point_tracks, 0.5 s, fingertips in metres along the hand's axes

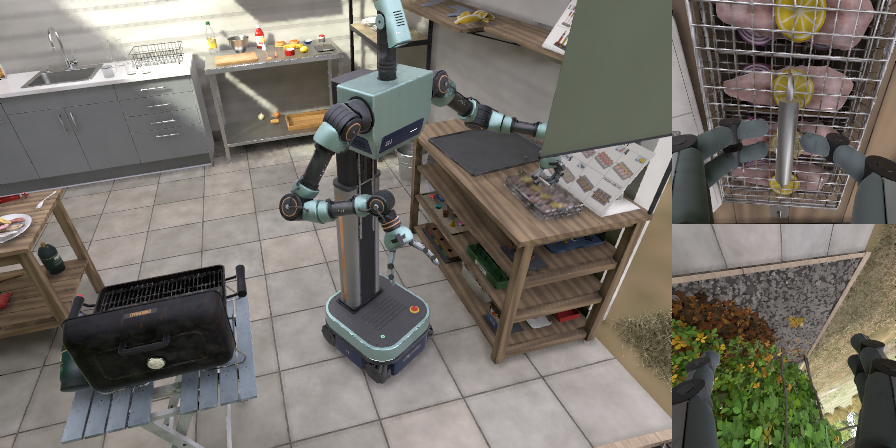R 241 145 1333, 44 89 12, 90 -44 -3, 126, tips 0 -75 146, 12 74 147, -12 74 147. L 907 -174 1860, 8 79 60, -97 19 -13, 28, tips 0 23 130, 12 -22 131, -12 -22 131. Base. Camera 1870, -6 -81 -58
0: (396.0, 235.3, 1.318)
1: (391.2, 279.6, 1.335)
2: (433.5, 259.1, 1.331)
3 thumb: (0.000, -0.075, 0.146)
4 index: (0.012, 0.074, 0.147)
5 middle: (-0.012, 0.074, 0.147)
10: (550.0, 158.5, 1.788)
11: (538.6, 183.9, 1.857)
12: (548.7, 182.0, 1.863)
13 thumb: (0.000, 0.023, 0.130)
14 index: (0.012, -0.022, 0.131)
15 middle: (-0.012, -0.022, 0.131)
base: (0.000, 0.000, 0.000)

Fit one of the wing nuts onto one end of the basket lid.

0: (396.1, 235.3, 1.318)
1: (391.2, 279.6, 1.335)
2: (433.5, 259.1, 1.331)
10: (545.6, 147.4, 1.797)
11: (534.9, 173.6, 1.862)
12: (543.8, 171.0, 1.874)
